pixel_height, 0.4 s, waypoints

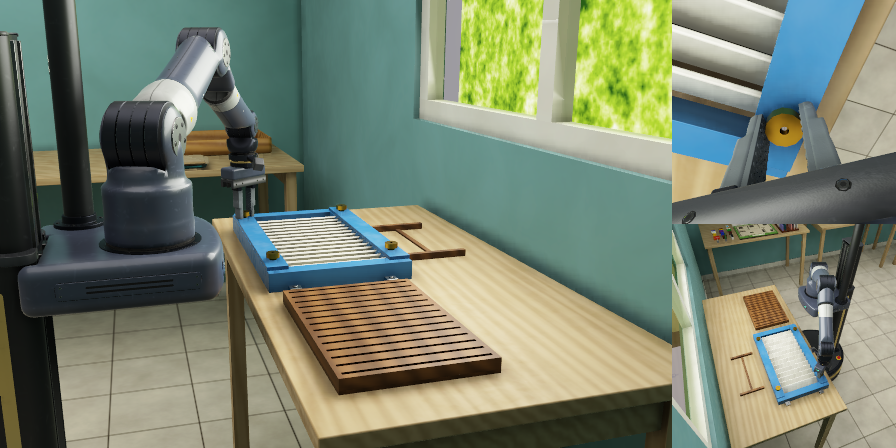R -233 412 1761, 0 100 0, -64 0 -77, 27. Base. Camera 448, 0 24 97, 100 0 0

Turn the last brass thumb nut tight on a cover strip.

R244212035500587500515 B500500500
